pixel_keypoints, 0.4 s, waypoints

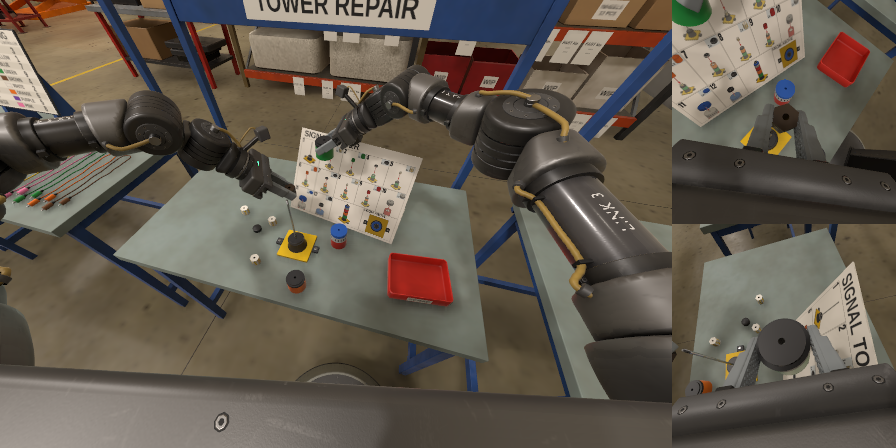R -37 -238 673, -74 24 63, 27 -76 60, 55. L -119 -85 578, 66 32 68, 25 76 -60, 25. Base. Camera 666, 0 -63 -78

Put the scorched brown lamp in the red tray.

R519350500484389504490372496 L480440451514479472512470447 B500500500
